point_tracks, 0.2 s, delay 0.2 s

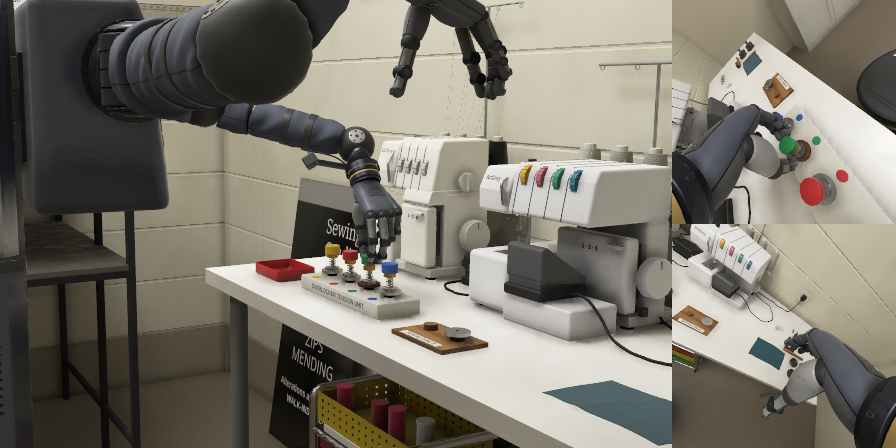R 124 -158 1026, -1 99 15, 91 -6 42, 96, tips 15 -12 123, 21 106 124, 4 106 125, -13 107 122, -28 104 102. L 62 57 1636, -1 99 15, -37 -14 92, 33, tips 15 -23 125, 23 -70 126, 6 -70 125, -10 -40 66, -21 -40 59. Base. Camera 1134, 1 -99 -15
0: (444.1, -20.0, 1.009)
1: (397.7, 86.1, 1.002)
2: (483.5, 86.9, 1.050)
3: (0.015, -0.012, 0.123)
4: (0.021, 0.106, 0.124)
5: (0.004, 0.106, 0.125)
6: (-0.013, 0.107, 0.122)
7: (-0.028, 0.104, 0.102)
10: (369.4, 189.1, 1.617)
11: (362.8, 251.1, 1.660)
12: (374.4, 256.1, 1.611)
13: (0.015, -0.023, 0.125)
14: (0.023, -0.070, 0.126)
15: (0.006, -0.070, 0.125)
16: (-0.010, -0.040, 0.066)
17: (-0.021, -0.040, 0.059)
base: (0.000, 0.000, 0.000)

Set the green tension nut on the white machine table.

0: (444.3, -19.9, 1.008)
1: (397.8, 86.3, 1.001)
2: (483.7, 87.1, 1.050)
10: (369.2, 189.2, 1.616)
11: (374.3, 251.5, 1.658)
12: (362.7, 256.2, 1.611)
14: (0.023, -0.071, 0.126)
17: (-0.021, -0.039, 0.058)
